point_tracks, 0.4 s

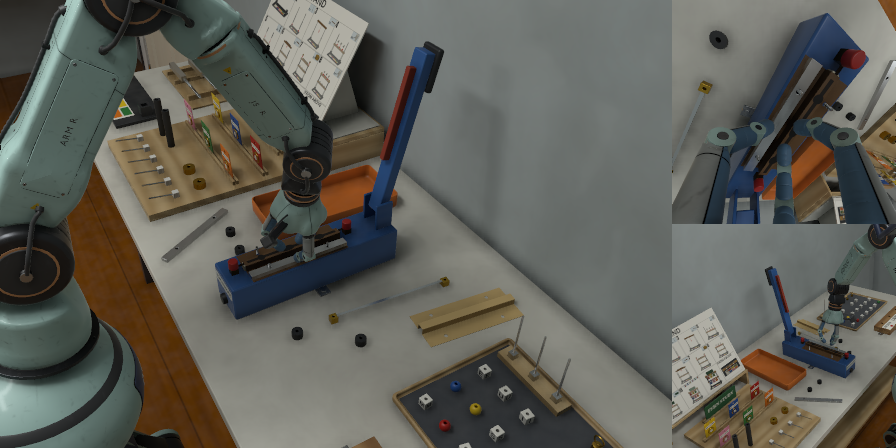R -77 40 1154, -14 59 79, -47 -74 47, 27, tips 0 -21 147, 18 10 146, -18 11 146. Base. Camera 863, 0 -78 -62
0: (298.8, 203.9, 1.059)
1: (298.1, 254.9, 1.143)
2: (286.7, 235.3, 1.165)
3: (0.000, -0.021, 0.147)
4: (0.018, 0.010, 0.146)
5: (-0.018, 0.011, 0.146)
base: (0.000, 0.000, 0.000)

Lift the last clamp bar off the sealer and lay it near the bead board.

0: (298.5, 207.8, 1.063)
1: (298.0, 258.4, 1.147)
2: (286.6, 238.8, 1.169)
3: (0.000, -0.022, 0.147)
5: (-0.018, 0.011, 0.147)
